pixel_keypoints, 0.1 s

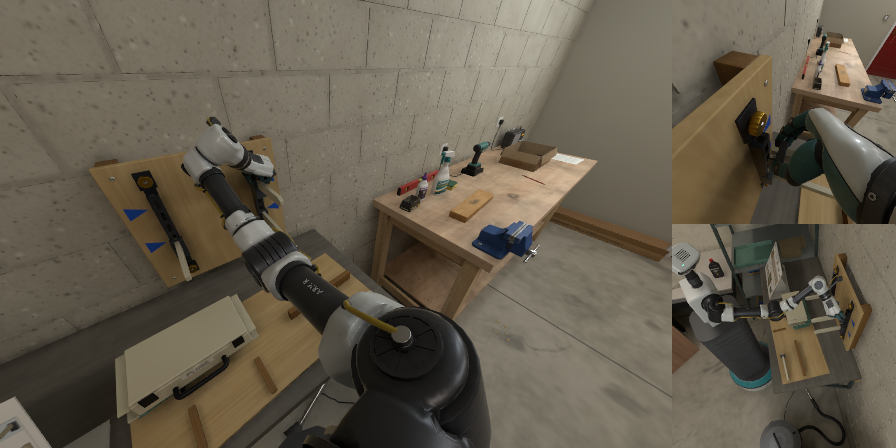R -259 -146 743, -31 45 83, 80 -35 49, 29, tips 14 23 124, 24 67 126, 6 68 125, -10 42 56, -22 42 51. Base. Head -60 36. Camera 707, 0 -81 -58

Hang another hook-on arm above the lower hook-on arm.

R422393507415433511426429502t506540483i497477492m499481492r500500500l500500500 B500500500 E501500
